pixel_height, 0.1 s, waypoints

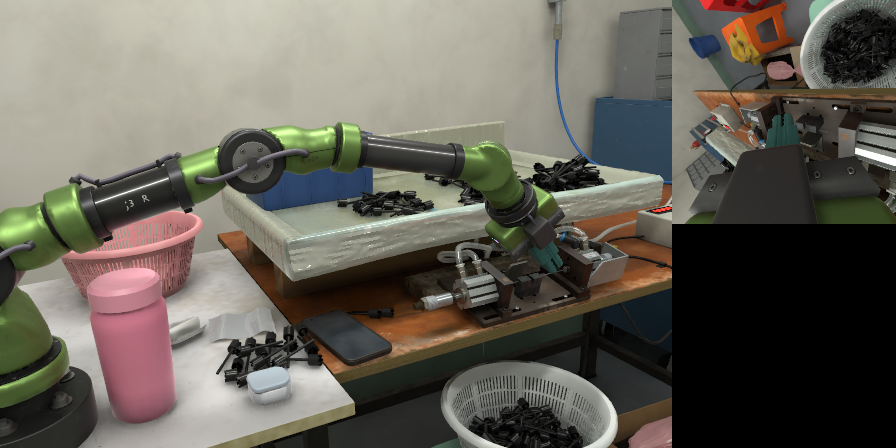R 307 311 813, 53 77 36, -77 61 -16, 3. Camera 403, -2 28 96, 100 6 0

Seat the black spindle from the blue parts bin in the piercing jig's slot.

R543270073500500501497
